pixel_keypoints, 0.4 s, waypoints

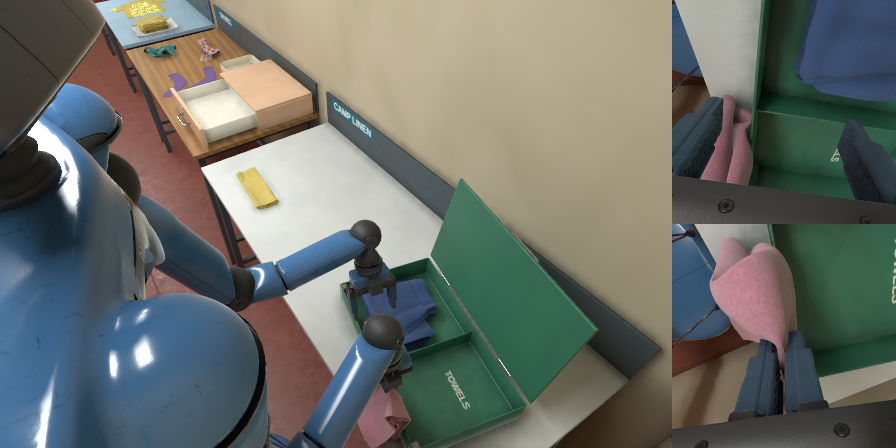R 118 357 953, 14 68 72, 94 -32 13, 10. L 98 218 1107, 13 86 50, 95 -26 19, 94. Base. Camera 1111, -4 -71 -70

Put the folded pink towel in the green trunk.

R596705600585742590593738590 L532568500
